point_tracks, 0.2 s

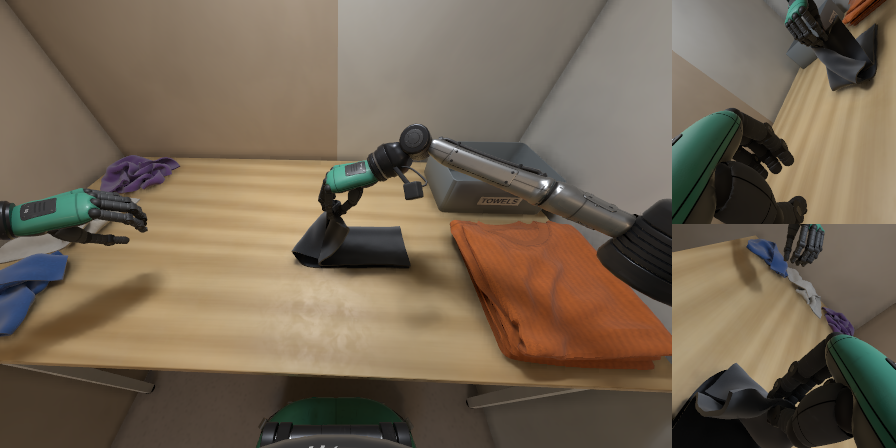R -6 -26 511, -25 62 75, -97 -15 -20, 0, tips 15 37 124, 22 52 126, 4 54 128, -13 47 122, -28 50 109. L -413 17 451, 27 34 90, -81 58 3, 31, tips 15 -24 124, 21 -69 125, 4 -69 125, -13 -70 122, -28 -72 109. Base. Head 0 40. Camera 497, 0 -68 -73
0: (348.0, 169.9, 0.421)
1: (336.9, 212.4, 0.513)
2: (328.2, 211.0, 0.509)
3: (0.015, 0.037, 0.124)
4: (0.022, 0.052, 0.126)
5: (0.004, 0.054, 0.128)
6: (-0.013, 0.047, 0.122)
7: (-0.028, 0.050, 0.109)
10: (43.5, 207.8, 0.343)
11: (119.8, 238.9, 0.452)
12: (139.6, 224.3, 0.450)
13: (0.015, -0.024, 0.124)
14: (0.021, -0.069, 0.125)
15: (0.004, -0.069, 0.125)
16: (-0.013, -0.070, 0.122)
17: (-0.028, -0.072, 0.109)
base: (0.000, 0.000, 0.000)
head: (0.000, 0.699)

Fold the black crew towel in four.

0: (360.7, 170.6, 0.424)
1: (346.0, 212.7, 0.515)
2: (337.7, 211.2, 0.510)
3: (0.021, 0.080, 0.099)
4: (0.018, 0.027, 0.112)
5: (0.005, 0.035, 0.118)
6: (-0.012, 0.047, 0.122)
10: (43.6, 207.8, 0.343)
11: (119.8, 238.9, 0.452)
12: (139.6, 224.3, 0.450)
head: (0.000, 0.698)
